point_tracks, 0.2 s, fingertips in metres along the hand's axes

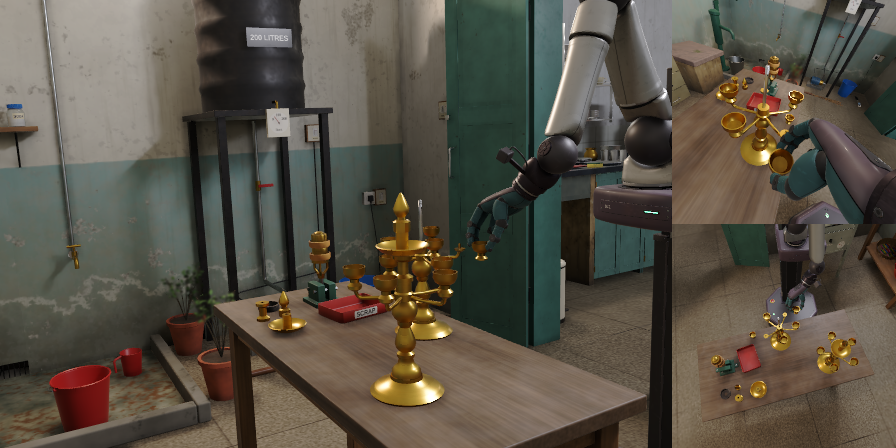R 312 41 1274, -32 95 -2, -42 -12 90, 34, tips 15 23 124, 24 71 126, 6 72 125, -10 43 56, -22 42 51. Base. Camera 462, -5 -99 -15
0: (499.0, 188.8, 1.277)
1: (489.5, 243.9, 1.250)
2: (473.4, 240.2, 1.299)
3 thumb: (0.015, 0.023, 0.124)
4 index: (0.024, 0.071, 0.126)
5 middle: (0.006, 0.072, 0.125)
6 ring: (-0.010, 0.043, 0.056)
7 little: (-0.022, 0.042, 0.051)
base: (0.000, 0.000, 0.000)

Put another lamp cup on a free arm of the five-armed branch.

0: (483.9, 169.7, 1.308)
1: (471.0, 222.6, 1.289)
2: (460.8, 220.4, 1.325)
3 thumb: (0.016, 0.033, 0.123)
4 index: (0.023, 0.065, 0.124)
5 middle: (0.006, 0.066, 0.123)
